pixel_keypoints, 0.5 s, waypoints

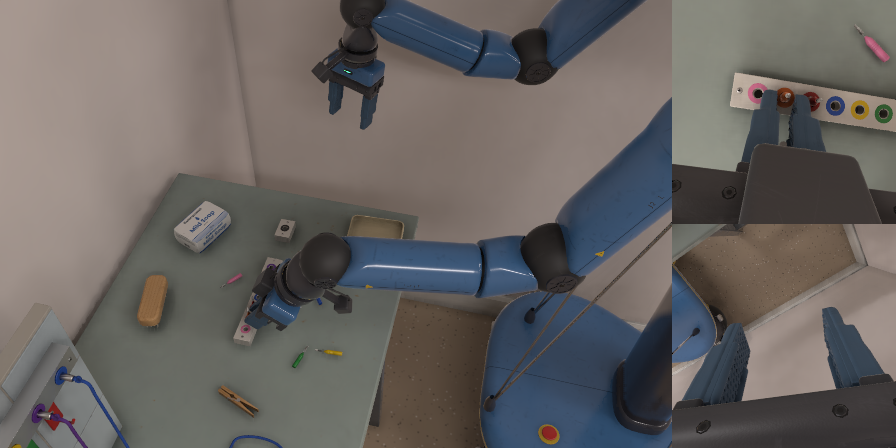R 28 -210 1272, -7 67 74, -82 -46 34, 60. L -130 151 1103, -52 44 73, 26 -73 63, 13. Camera 955, -2 -66 -75

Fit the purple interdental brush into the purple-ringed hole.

R519254500 L465577489437617489426639483
